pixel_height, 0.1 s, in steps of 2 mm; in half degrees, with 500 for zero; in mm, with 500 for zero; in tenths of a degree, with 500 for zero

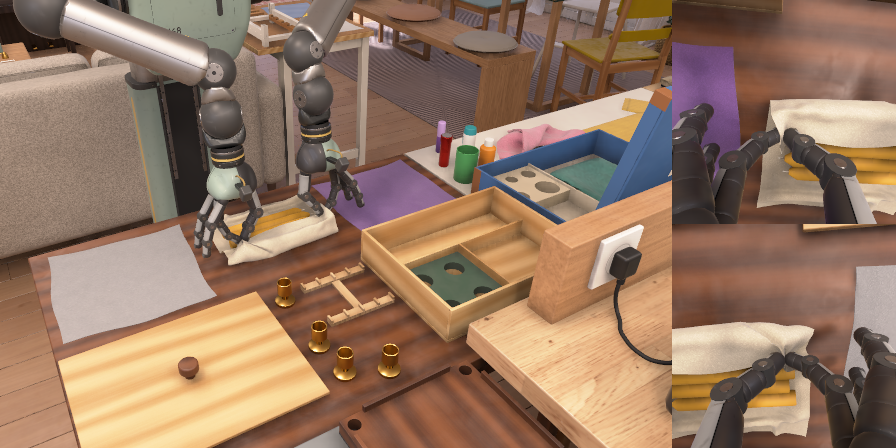R -182 655 958, 7 99 -12, -86 0 -51, 0, tips 0 -8 146, 23 77 145, 0 8 147, -23 78 145. L -26 651 1051, 7 99 -12, -86 -1 -51, 0, tips 0 8 146, 23 -78 145, 0 -7 148, -23 -77 145. Base. Camera 1505, 0 55 84, 100 0 0

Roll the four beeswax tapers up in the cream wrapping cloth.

R239233425t500514493i500501500m500479489r500501500 L321206427t500485493i500500500m500523488r500499500 B500500500
